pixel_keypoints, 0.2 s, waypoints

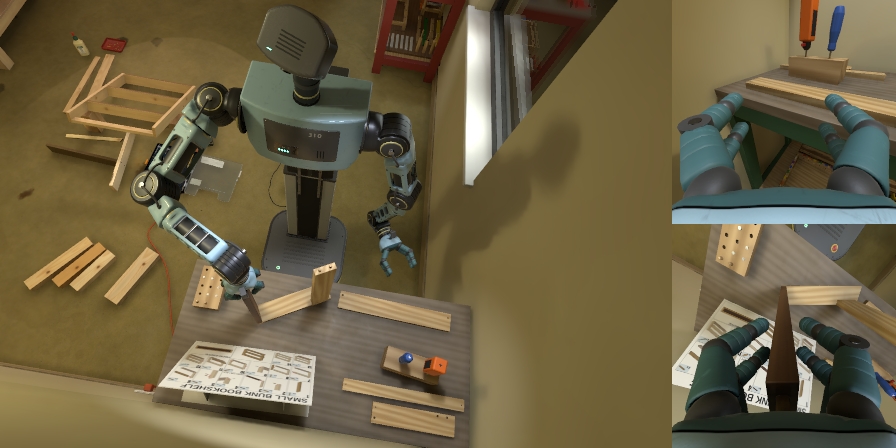R -260 182 1105, -8 40 91, 93 -30 21, 30, tips 18 -23 131, 19 24 131, -19 23 131, -19 -23 131. L 246 166 1477, 36 87 -33, -93 31 -20, 84, tips 19 50 131, 19 -51 131, -19 -50 131, -19 50 131. Base. Camera 1441, 8 -40 -91

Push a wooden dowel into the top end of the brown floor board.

R403579519400601516419591518i500500500m500500500r500501500 L551522500552569501574558499t500501501i500500500m500500500 B500500500
